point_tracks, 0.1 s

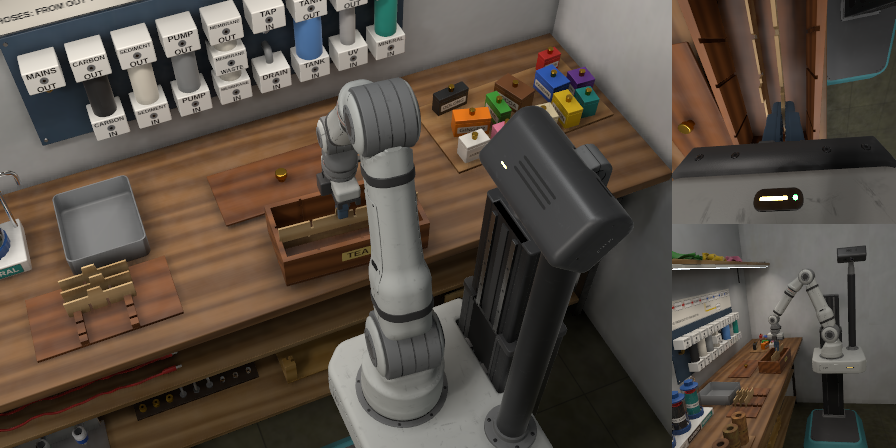R 12 -27 1724, 3 63 78, 30 74 -60, 3. Base. Camera 1463, -3 -62 -78
0: (339.3, 170.0, 1.631)
1: (339.1, 205.6, 1.731)
2: (342.6, 213.9, 1.717)
base: (0.000, 0.000, 0.000)

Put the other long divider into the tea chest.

0: (339.3, 171.5, 1.634)
1: (339.4, 207.4, 1.734)
2: (342.4, 214.6, 1.721)
